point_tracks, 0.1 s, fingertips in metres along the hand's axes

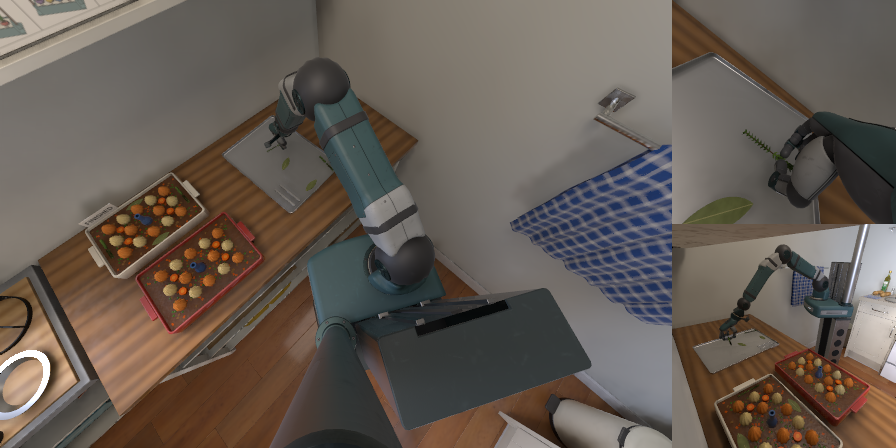R -228 -331 936, 0 37 93, -54 -78 31, 1, tips 19 34 106, 19 56 108, 6 45 64. Base. Camera 790, 0 -36 -93
0: (272.8, 121.0, 0.824)
1: (281.5, 145.4, 0.932)
2: (279.2, 142.0, 0.939)
3 thumb: (0.019, 0.034, 0.106)
4 index: (0.019, 0.056, 0.108)
5 middle: (0.006, 0.045, 0.064)
base: (0.000, 0.000, 0.000)

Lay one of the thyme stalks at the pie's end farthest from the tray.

0: (270.4, 113.9, 0.794)
1: (279.5, 139.9, 0.902)
2: (277.2, 136.6, 0.908)
3 thumb: (0.019, 0.036, 0.104)
4 index: (0.019, 0.053, 0.106)
base: (0.000, 0.000, 0.001)
